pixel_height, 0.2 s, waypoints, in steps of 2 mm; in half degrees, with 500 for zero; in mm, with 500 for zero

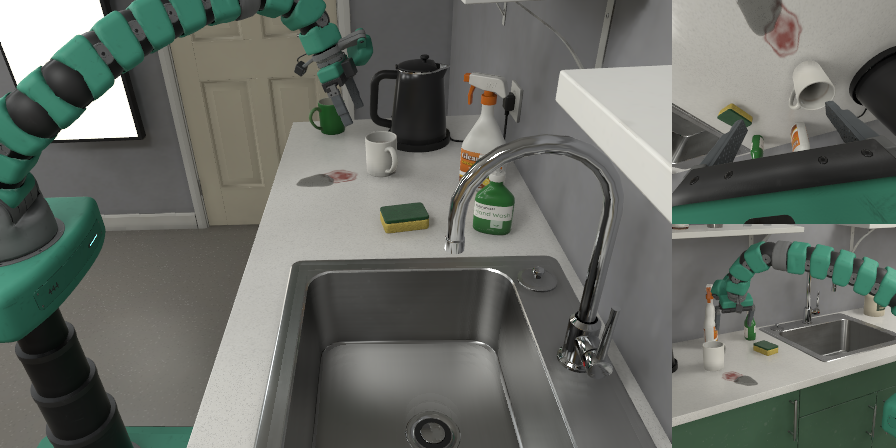R 14 421 1193, 35 93 -10, 24 1 97, 110. Camera 1514, -3 52 85, 100 6 0

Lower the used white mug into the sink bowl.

R360114534499503493500
